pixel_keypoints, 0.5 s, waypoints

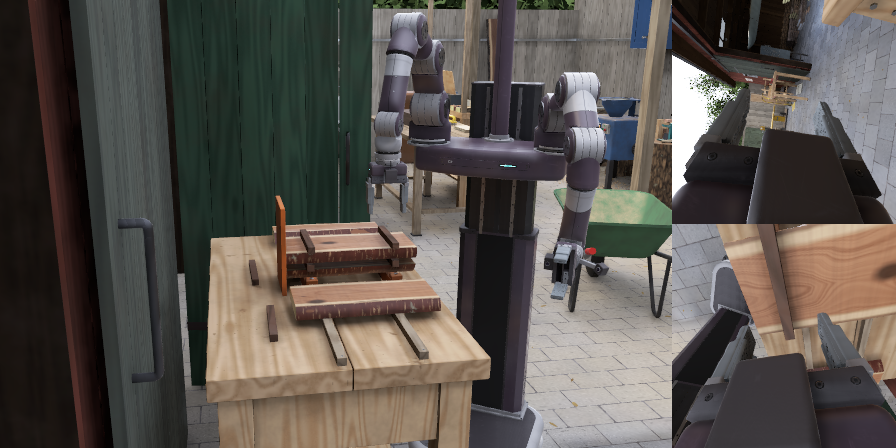R 136 -42 1800, 0 96 28, -99 4 -15, 80. L 521 125 1567, -42 30 -86, 2 95 31, 80. Base. Camera 630, 0 -96 -26

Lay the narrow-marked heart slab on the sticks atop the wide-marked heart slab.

R550410500 L727552500 B486543413
